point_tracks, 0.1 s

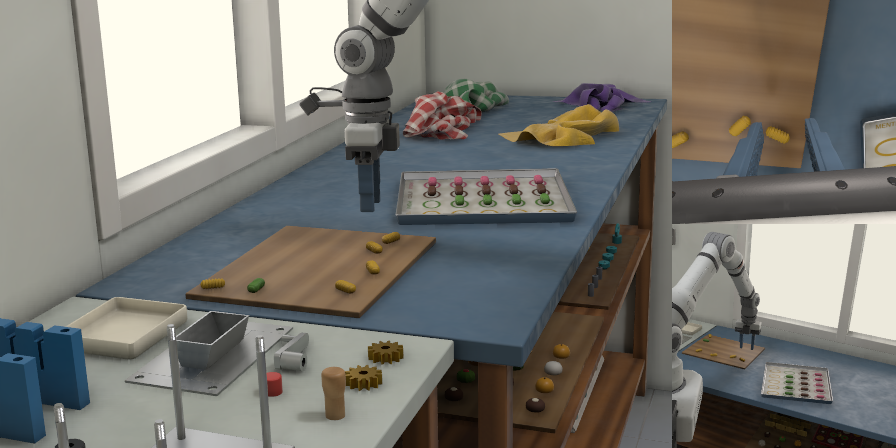R 51 -37 1573, 5 96 29, 21 -29 93, 41. Base. Camera 490, -5 -96 -29
0: (366.2, 119.2, 1.539)
1: (365.6, 203.7, 1.545)
2: (372.7, 192.9, 1.602)
base: (0.000, 0.000, 0.000)

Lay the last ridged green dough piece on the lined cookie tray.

0: (341.3, 126.6, 1.496)
1: (340.2, 213.6, 1.503)
2: (349.5, 202.0, 1.559)
